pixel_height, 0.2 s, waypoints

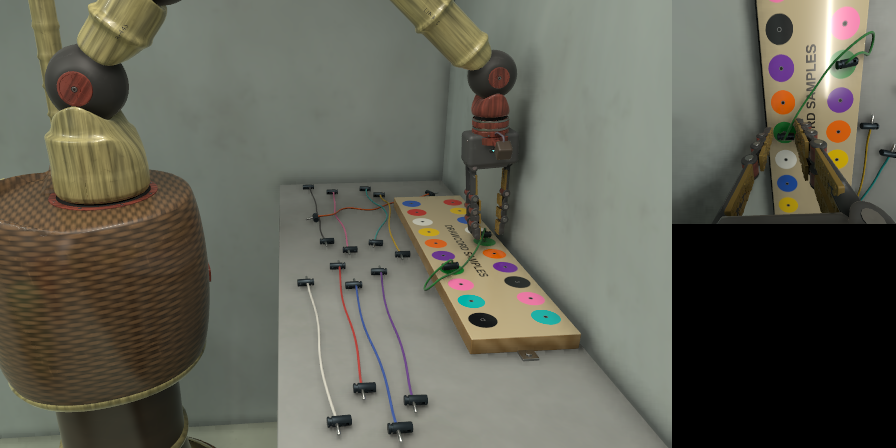R 286 408 1009, 7 100 1, -99 7 -8, 35. Base. Camera 475, 0 37 93, 100 0 0

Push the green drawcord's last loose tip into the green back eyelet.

R486223067500500500479 B500500500
